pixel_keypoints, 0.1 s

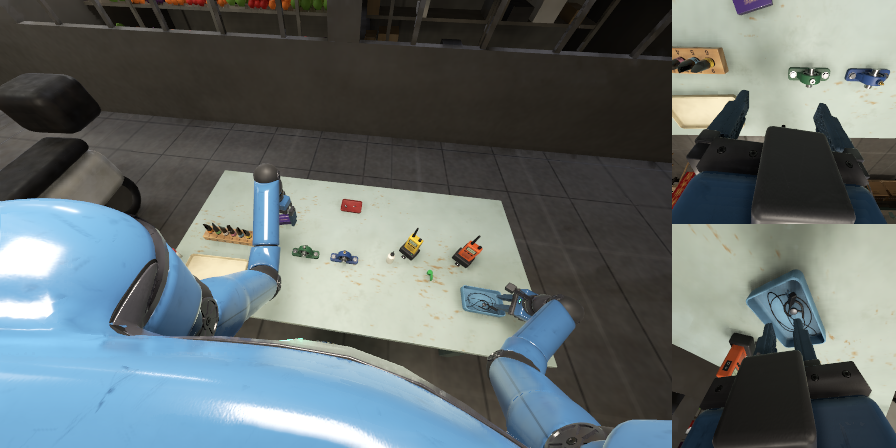R 619 295 841, -9 25 96, -48 84 -27, 27. L -211 -22 869, 0 56 83, 95 26 -18, 94. Base. Camera 944, 0 -56 -83

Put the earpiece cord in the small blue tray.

R707624444673604456669629449 L438460499 B500500500
